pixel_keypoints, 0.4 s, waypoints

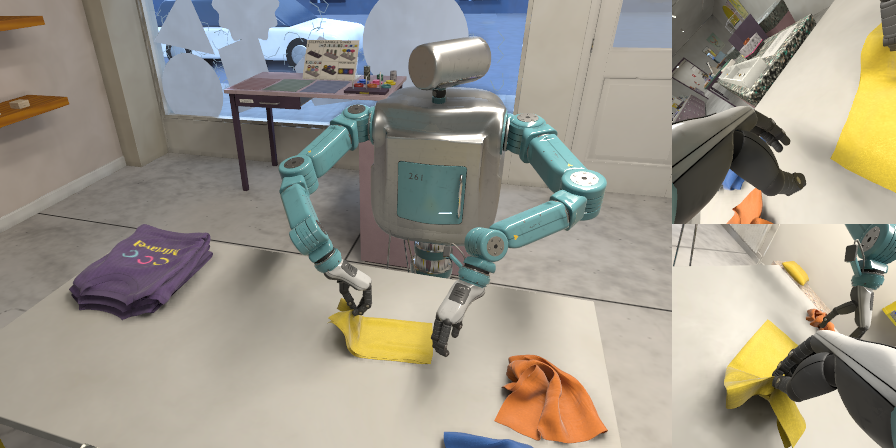R 44 202 1158, -1 87 49, 97 12 -21, 0, tips 17 47 122, 22 56 126, 5 51 124. L 241 250 1037, 4 88 48, 63 -39 67, 46, tips 15 -16 124, 21 -77 126, 4 -77 126. Base. Camera 1618, -4 -88 -48

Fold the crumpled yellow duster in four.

R532556489523617491531619491t502526486i497476489m499492496 L615604500618658502602685498t499500500i500500500m500500500
